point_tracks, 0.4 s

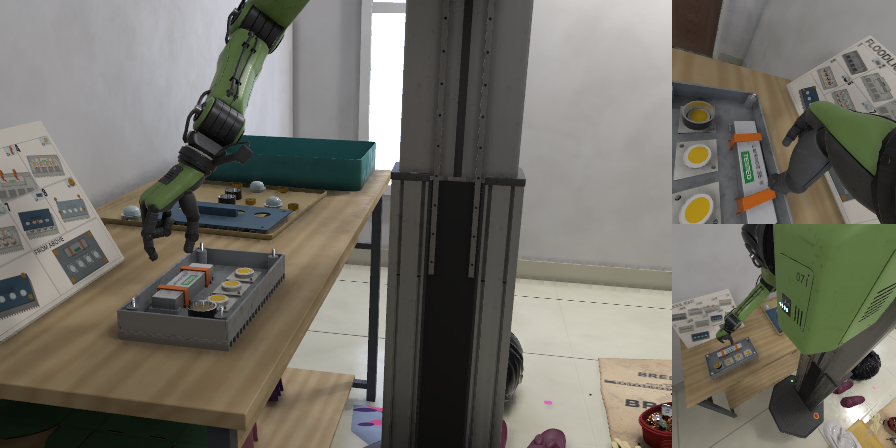R -271 41 1152, -2 95 30, -79 17 -59, 29, tips 15 17 124, 15 77 125, 6 44 74, -10 40 66. Base. Camera 461, 2 -96 -28
0: (166.0, 176.9, 1.116)
1: (183.6, 245.3, 1.167)
2: (155.9, 251.0, 1.138)
3: (0.015, 0.017, 0.124)
4: (0.015, 0.077, 0.125)
5: (0.006, 0.044, 0.074)
6: (-0.010, 0.040, 0.066)
base: (0.000, 0.000, 0.000)

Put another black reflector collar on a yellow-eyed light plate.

0: (153.1, 170.1, 1.188)
1: (173.0, 234.3, 1.239)
2: (145.4, 239.2, 1.216)
3: (0.014, 0.017, 0.124)
base: (0.000, 0.000, 0.001)
